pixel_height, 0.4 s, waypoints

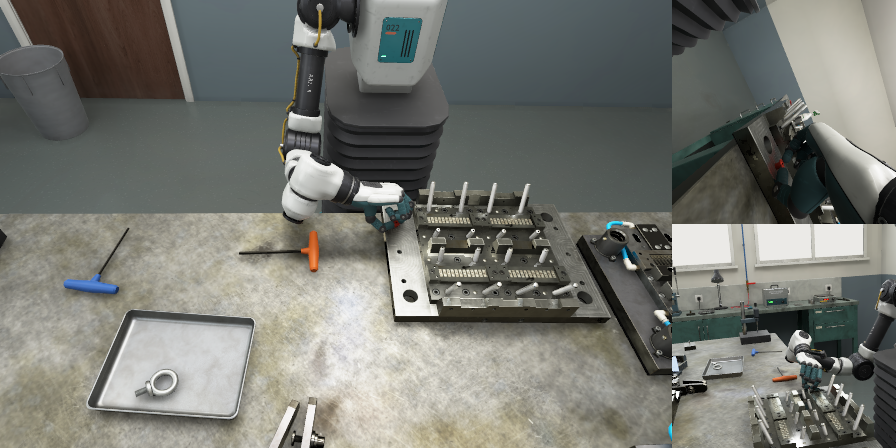R 164 657 575, 49 80 -34, 86 -38 34, 1, tips 18 34 106, 19 58 108, 7 44 69, -10 41 61, -21 40 55. Camera 686, 3 75 66, 100 -5 0

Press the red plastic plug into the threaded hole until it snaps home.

R398227029500500500499t499501499i501497498m500500500r500500500l500500500
